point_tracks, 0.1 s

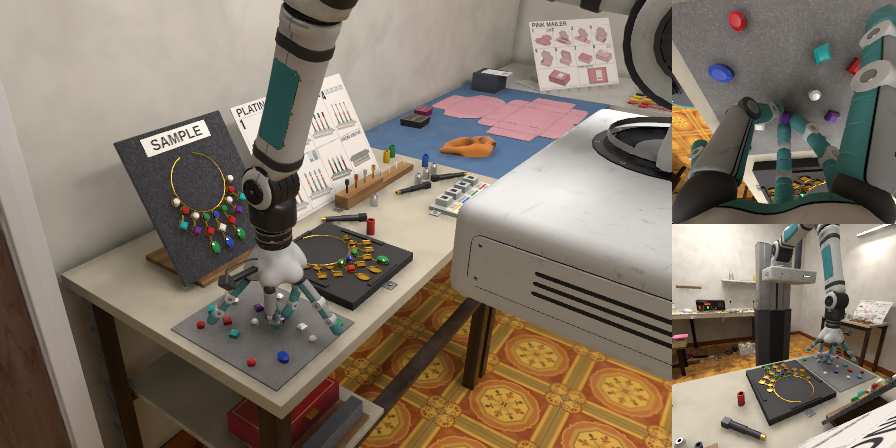R -100 160 976, 0 88 47, 13 -47 87, 14, tips 0 -14 147, 107 -35 135, 9 12 147, -9 13 147, -107 -35 134. Base. Camera 1371, 0 -88 -47
0: (274.2, 256.1, 0.919)
1: (275.4, 321.0, 0.961)
2: (279.8, 309.0, 0.991)
3: (0.000, -0.014, 0.147)
4: (0.107, -0.035, 0.135)
5: (0.009, 0.012, 0.147)
6: (-0.009, 0.013, 0.147)
7: (-0.107, -0.035, 0.134)
base: (0.000, 0.000, 0.000)

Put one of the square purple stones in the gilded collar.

0: (279.2, 244.4, 0.920)
1: (281.9, 307.2, 0.968)
2: (283.2, 300.4, 0.986)
3: (0.000, -0.013, 0.146)
4: (0.106, -0.035, 0.135)
5: (0.007, 0.010, 0.146)
6: (-0.008, 0.011, 0.146)
7: (-0.106, -0.034, 0.135)
